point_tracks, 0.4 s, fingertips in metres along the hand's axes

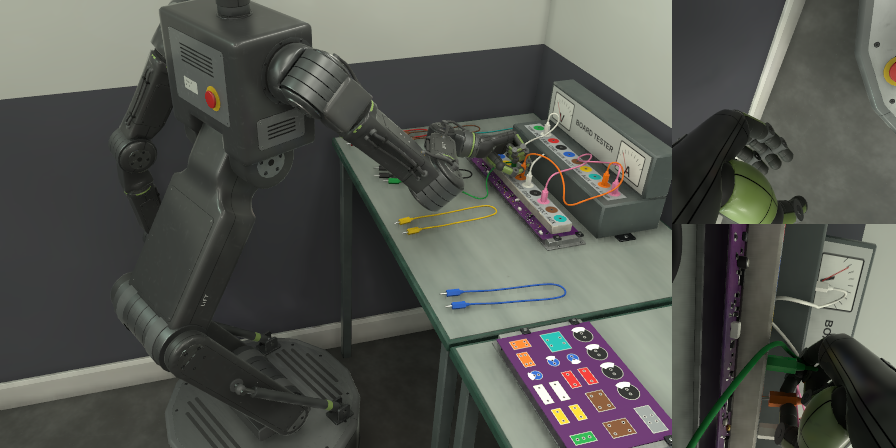R 451 -124 1638, 72 66 -20, 67 -60 44, 0, tips 12 37 105, 19 55 107, 7 45 63, -10 43 56, -22 41 51. L -513 245 1859, -32 92 -20, 5 -20 -98, 36, tips 15 -21 124, 21 -72 126, 4 -73 125, -12 -73 122, -27 -75 109. Base. Camera 1668, -1 -83 -55
0: (487.2, 138.0, 1.662)
1: (523.9, 172.8, 1.633)
2: (528.5, 168.0, 1.642)
3 thumb: (0.012, 0.037, 0.105)
4 index: (0.019, 0.055, 0.107)
5 middle: (0.007, 0.045, 0.063)
6 ring: (-0.010, 0.043, 0.056)
7 little: (-0.022, 0.041, 0.051)
10: (160.3, 272.4, 1.884)
11: (141.2, 313.7, 1.832)
12: (145.7, 315.2, 1.887)
13 thumb: (0.015, -0.021, 0.124)
14 index: (0.021, -0.072, 0.126)
15 middle: (0.004, -0.073, 0.125)
16 ring: (-0.012, -0.073, 0.122)
17 little: (-0.027, -0.075, 0.109)
base: (0.000, 0.000, 0.000)

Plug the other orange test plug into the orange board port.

0: (483.7, 146.2, 1.668)
1: (520.2, 180.9, 1.639)
2: (524.9, 176.1, 1.648)
3 thumb: (0.021, 0.061, 0.089)
4 index: (0.024, 0.032, 0.089)
6 ring: (-0.011, 0.042, 0.056)
7 little: (-0.021, 0.041, 0.051)
10: (160.4, 272.4, 1.884)
11: (141.2, 313.7, 1.832)
12: (145.8, 315.1, 1.887)
13 thumb: (0.015, -0.021, 0.125)
17 little: (-0.027, -0.076, 0.110)
